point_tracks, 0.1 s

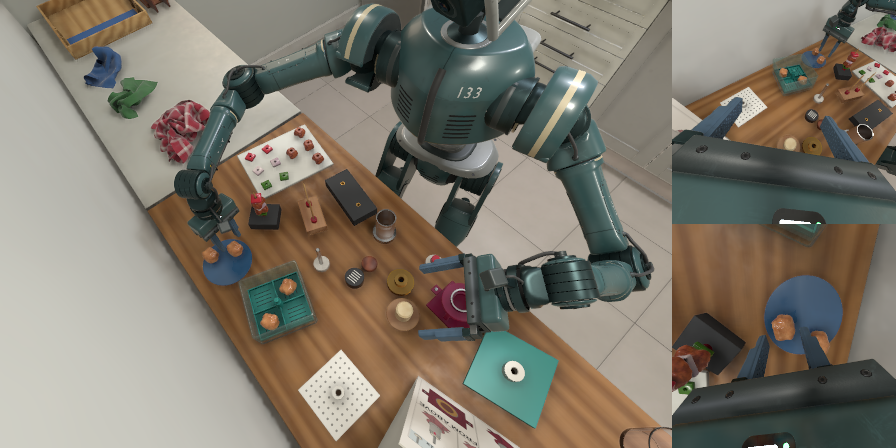R -283 41 913, 12 61 79, -60 68 -43, 44. L 158 131 599, -79 24 57, 15 -82 55, 110. Base. Camera 866, -7 -48 -88
0: (209.1, 209.5, 0.819)
1: (236.4, 230.2, 0.927)
2: (218.7, 247.1, 0.899)
10: (500.0, 289.6, 0.530)
11: (426.6, 265.2, 0.634)
12: (426.6, 336.4, 0.563)
base: (0.000, 0.000, 0.000)

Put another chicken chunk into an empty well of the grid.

0: (211.8, 215.1, 0.836)
1: (238.8, 234.4, 0.944)
2: (221.5, 251.3, 0.917)
10: (499.9, 289.6, 0.530)
11: (426.5, 265.2, 0.634)
12: (426.5, 336.4, 0.563)
